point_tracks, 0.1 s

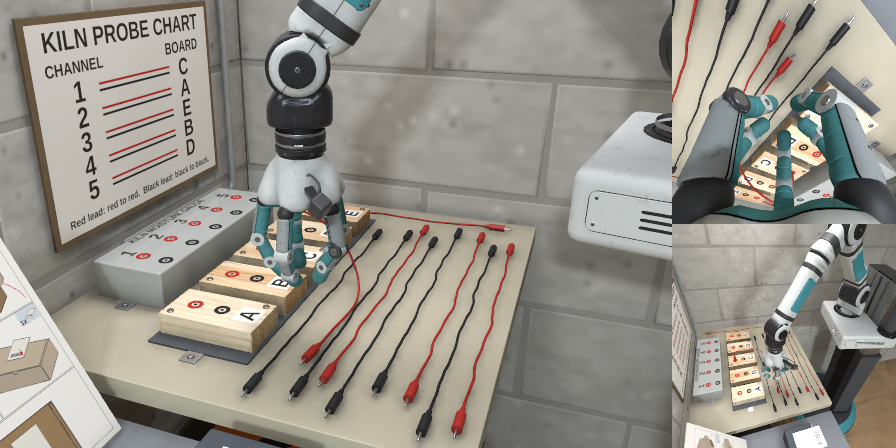R -41 54 813, 0 92 38, -77 -24 59, 34, tips 0 -25 147, 24 -8 147, 15 20 146, -15 21 147, -24 -8 147. Base. Camera 468, 0 -93 -38
0: (300.5, 175.4, 0.767)
1: (319.1, 271.9, 0.797)
2: (287.2, 259.8, 0.829)
3: (0.000, -0.025, 0.147)
4: (0.024, -0.008, 0.147)
5: (0.015, 0.020, 0.146)
6: (-0.015, 0.021, 0.147)
7: (-0.024, -0.008, 0.147)
base: (0.000, 0.000, 0.000)

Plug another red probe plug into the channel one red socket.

0: (304.3, 210.8, 0.772)
1: (322.4, 306.0, 0.800)
2: (291.4, 292.3, 0.834)
5: (0.016, 0.021, 0.146)
6: (-0.015, 0.020, 0.147)
